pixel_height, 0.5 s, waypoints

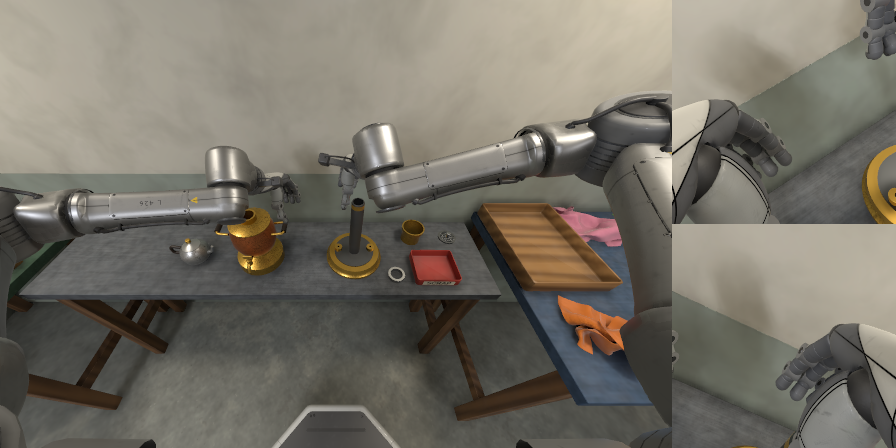R 20 392 491, -20 98 7, 7 -6 100, 66, tips 12 9 134, 25 93 136, 7 92 136, -11 92 131. L -128 447 491, 24 97 -2, -15 2 -99, 66, tips 12 -10 134, 25 -93 135, 7 -92 136, -12 -92 131. Base. Head 0 46. Camera 685, 0 72 69, 100 0 0

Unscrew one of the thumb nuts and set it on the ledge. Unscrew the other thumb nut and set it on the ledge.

R381202257495520507501t499500500i500500500m500500500r500500500 L323226158497524497501t500500500i500499501m500500499r500500500 B500500500
